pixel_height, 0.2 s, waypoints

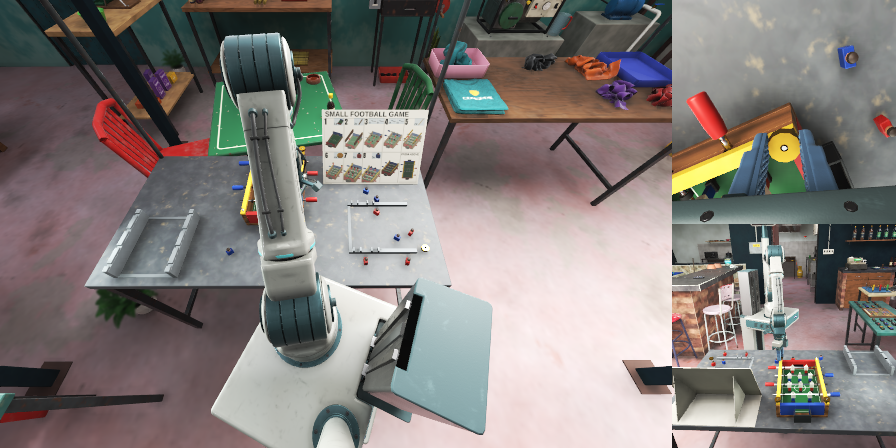R -138 711 556, 0 100 -1, -31 -1 -95, 25. Base. Head -67 56. Camera 812, 0 83 56, 100 0 0

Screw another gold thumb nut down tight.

R297206101500497500490 B500500500 E500500
